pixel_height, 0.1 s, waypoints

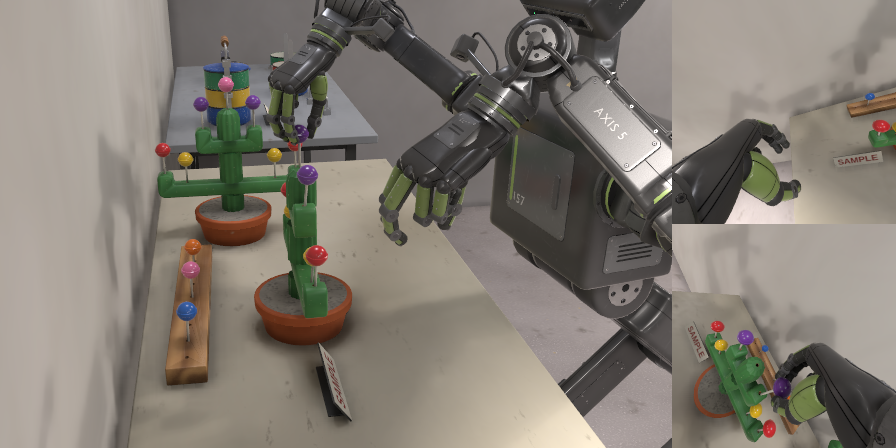R -57 319 1108, -4 100 4, -76 -1 -65, 22, tips 14 27 124, 24 63 126, 6 65 125, -10 41 60, -22 41 54. L 97 321 745, -8 98 16, 88 0 47, 49, tips 15 -15 124, 24 -79 125, 7 -79 126, -10 -40 66, -21 -39 60. Base. Camera 640, 0 40 92, 100 0 0

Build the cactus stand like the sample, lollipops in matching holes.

R296141306500500500484t501508499i499497499m500498499r500500500l500500500 L420223319500500500501t500500500m500499499r500499499l500500500 B499500500
